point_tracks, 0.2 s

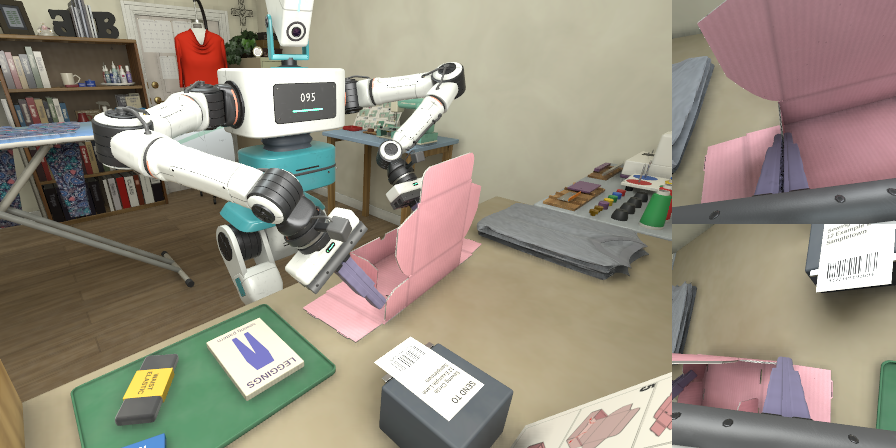R 69 130 617, 59 65 47, -62 74 -25, 0. L 257 41 876, 46 86 -24, -78 25 -58, 2. Base. Camera 1213, 0 -92 -40
0: (333.7, 256.0, 0.560)
1: (378.3, 293.8, 0.620)
2: (371.5, 303.1, 0.614)
10: (414.9, 198.5, 0.905)
11: (437.2, 240.9, 0.869)
12: (442.6, 238.4, 0.882)
base: (0.000, 0.000, 0.000)

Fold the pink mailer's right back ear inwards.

0: (356.5, 267.5, 0.574)
1: (397.8, 303.9, 0.633)
2: (391.3, 313.0, 0.628)
10: (415.8, 203.1, 0.907)
11: (437.9, 245.7, 0.875)
12: (442.8, 243.3, 0.886)
